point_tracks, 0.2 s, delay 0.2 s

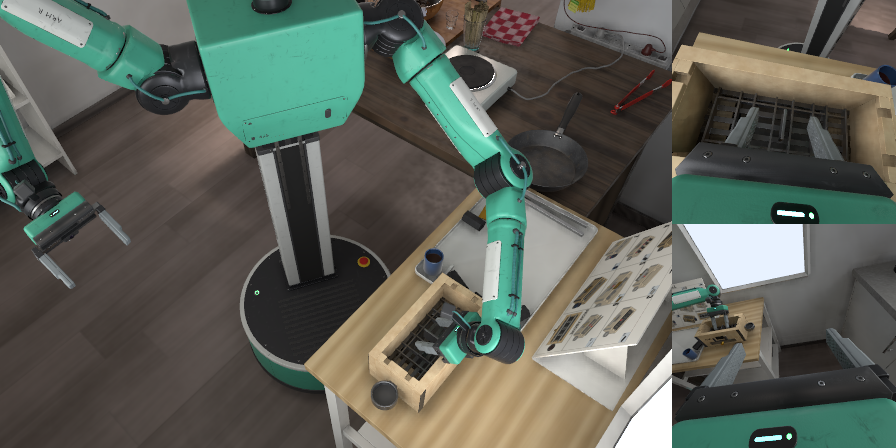R -431 63 1027, 72 69 -10, -66 62 -42, 110. L 213 244 1265, -47 10 88, 67 -61 43, 66. Base. Camera 1242, -6 -62 -78
0: (51.4, 212.3, 1.038)
1: (125.2, 235.3, 1.054)
2: (65.0, 282.1, 0.999)
10: (467.2, 337.0, 1.160)
11: (442.2, 319.6, 1.283)
12: (419.0, 346.4, 1.247)
base: (0.000, 0.000, 0.000)

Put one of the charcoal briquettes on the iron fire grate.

0: (51.3, 212.2, 1.038)
1: (125.1, 235.3, 1.054)
2: (64.9, 282.0, 0.999)
10: (473.5, 316.5, 1.118)
11: (445.2, 301.3, 1.241)
12: (422.9, 330.0, 1.202)
